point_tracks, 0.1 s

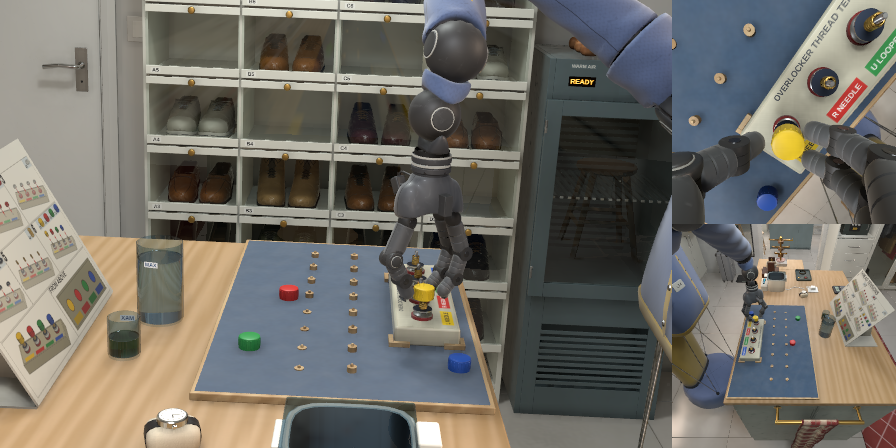R 133 92 1497, -4 96 29, 86 -12 50, 36, tips 0 -30 177, 15 28 178, -15 29 178. Camera 610, 4 -96 -29
0: (427.1, 208.0, 1.462)
1: (406.9, 285.7, 1.483)
2: (436.5, 280.4, 1.511)
3: (0.000, -0.030, 0.177)
4: (0.015, 0.028, 0.178)
5: (-0.015, 0.029, 0.178)

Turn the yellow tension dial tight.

0: (427.3, 207.7, 1.462)
1: (412.9, 287.6, 1.475)
2: (431.4, 278.0, 1.519)
3: (0.000, -0.029, 0.177)
5: (-0.015, 0.028, 0.178)
